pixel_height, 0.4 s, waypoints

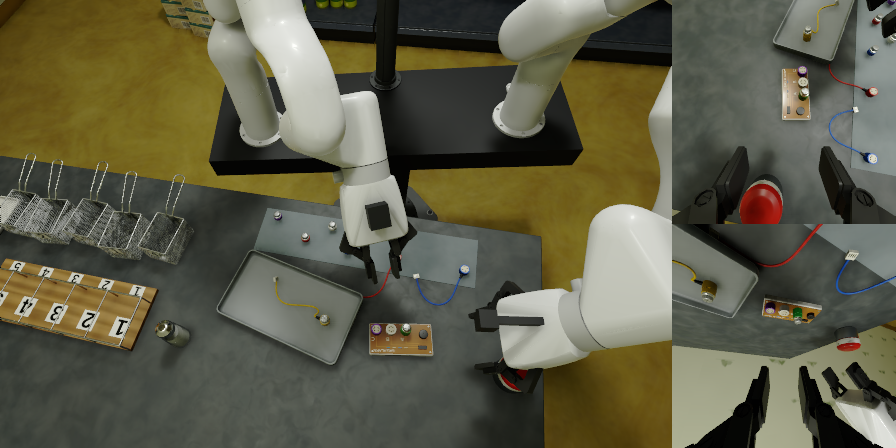R 28 637 259, 14 70 -70, 98 2 22, 31. L 185 667 138, -57 82 3, 4 0 100, 72. Camera 801, -7 88 47, 100 8 0

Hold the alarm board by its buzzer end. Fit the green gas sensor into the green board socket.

done
